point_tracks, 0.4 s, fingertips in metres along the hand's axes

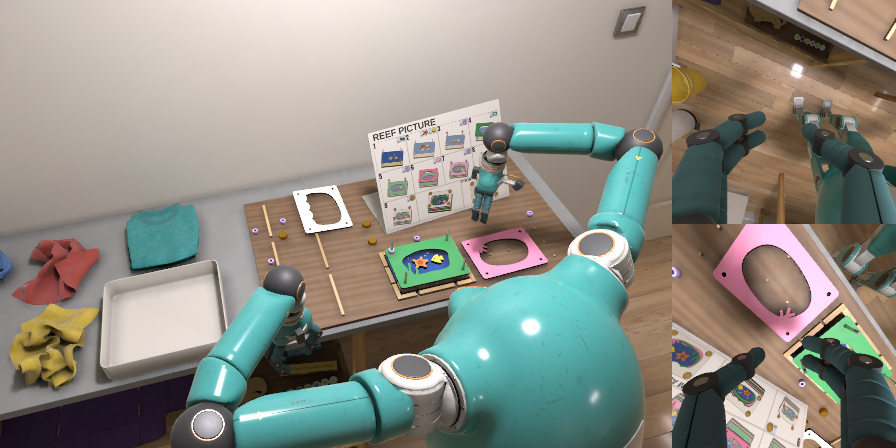R 392 -35 1457, 3 72 69, -44 63 -64, 39, tips 0 -29 145, 12 27 146, -12 27 147. L -83 273 1132, 4 70 71, 83 -42 37, 38, tips 0 28 145, 12 -27 147, -12 -27 147. Base. Camera 1174, -4 -71 -71
0: (489.6, 174.6, 1.374)
1: (485.3, 203.1, 1.476)
2: (479.3, 216.9, 1.438)
3 thumb: (0.000, -0.029, 0.145)
4 index: (0.012, 0.027, 0.146)
5 middle: (-0.012, 0.027, 0.147)
10: (289.3, 321.4, 1.047)
11: (306.9, 347.8, 1.143)
12: (282.7, 362.2, 1.122)
13 thumb: (0.000, 0.028, 0.145)
14 index: (0.012, -0.027, 0.147)
15 middle: (-0.012, -0.027, 0.147)
base: (0.000, 0.000, 0.000)

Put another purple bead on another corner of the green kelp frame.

0: (489.5, 174.6, 1.375)
1: (485.2, 203.1, 1.477)
2: (479.2, 216.9, 1.439)
3 thumb: (0.000, -0.030, 0.145)
5 middle: (-0.012, 0.027, 0.146)
10: (289.1, 321.3, 1.048)
11: (306.7, 347.8, 1.144)
12: (282.5, 362.2, 1.122)
14 index: (0.012, -0.027, 0.146)
15 middle: (-0.012, -0.027, 0.146)
base: (-0.009, -0.065, 0.051)
